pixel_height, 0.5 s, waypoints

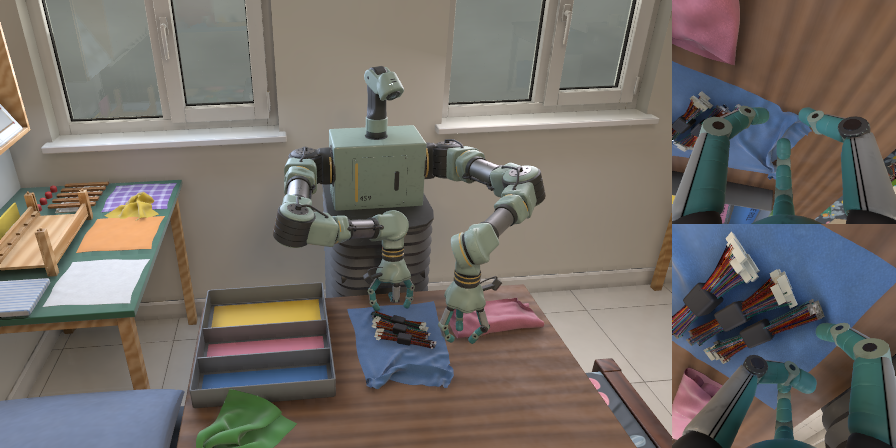R 144 946 1284, 3 98 -20, -13 20 97, 65, tips 0 26 110, 42 24 147, -41 24 147. L 285 876 1085, 0 100 0, 82 0 -57, 40, tips 0 28 147, 24 -14 147, -24 -14 146. Base. Camera 973, -1 47 88, 100 2 0

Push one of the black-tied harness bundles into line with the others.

R393309025500500500499t500500499i500500500m500500500 L459334097499504499525t500515500i513492500m487493500 B500500500
